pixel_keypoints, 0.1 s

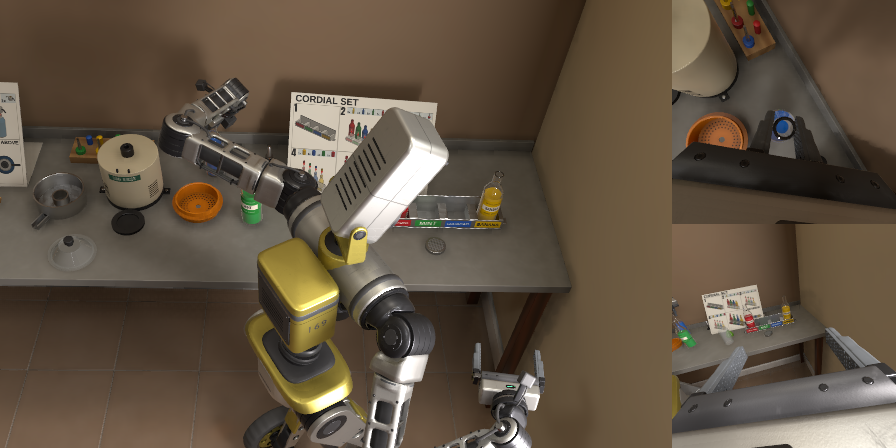R 354 269 1520, 15 -62 77, 99 10 -11, 110. L -358 -280 2105, -44 32 84, 65 -54 54, 27. Base. Camera 1588, 6 -66 -75

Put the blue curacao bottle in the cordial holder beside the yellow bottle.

R671761500 L387309485380334485370342487 B500500500
